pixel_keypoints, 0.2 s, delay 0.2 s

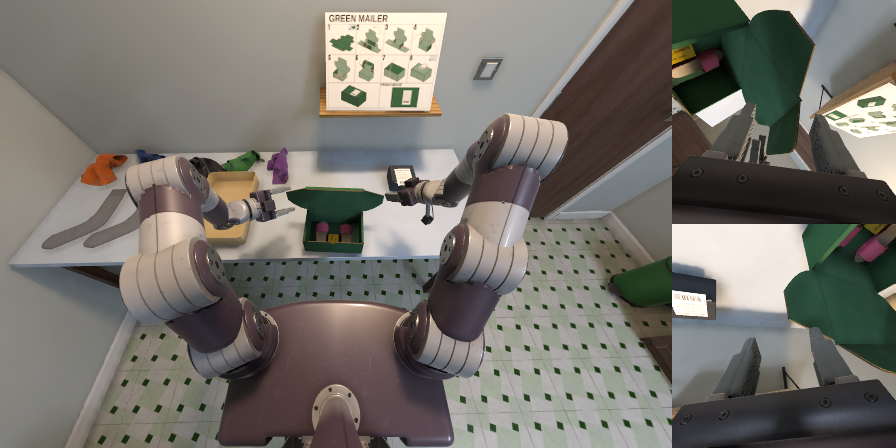R 213 -111 797, -40 -13 91, -83 47 -30, 56. L -167 -86 783, 69 -29 66, -16 -96 -25, 62. Base. Head 0 57. Camera 1645, 0 -54 -84

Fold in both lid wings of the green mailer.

R580443529557440519546459508 L417459509447441531451474501 B500500500 E501500
